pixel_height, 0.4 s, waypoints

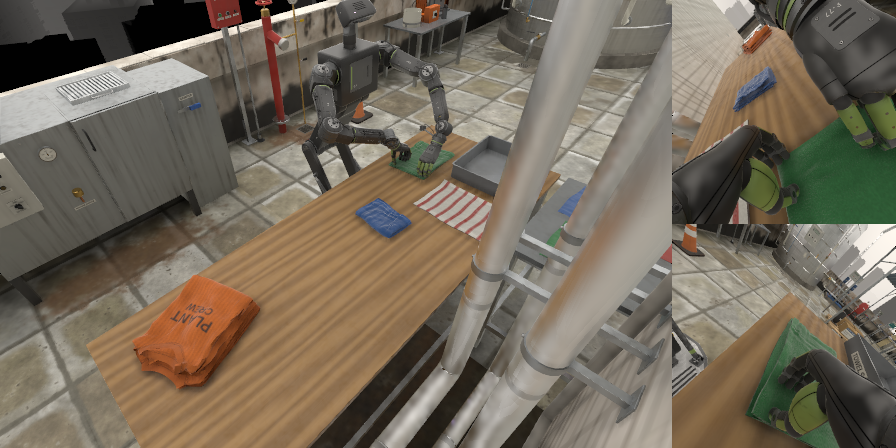R 282 1087 1626, 5 100 3, 69 -5 72, 35, tips 15 22 124, 21 72 125, 4 72 125, -12 73 122, -28 75 109. L 397 1084 1522, -1 100 1, 66 0 75, 36, tips 15 -21 124, 21 -73 125, 4 -72 125, -13 -73 122, -27 -75 109. Base. Camera 1113, -3 68 73, 100 4 0

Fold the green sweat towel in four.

R397161017500500500501t500500500i500499500m500501500r500500500l500500500 L422171020500500500501t500501500i500500500m500500500r500500500l500500500
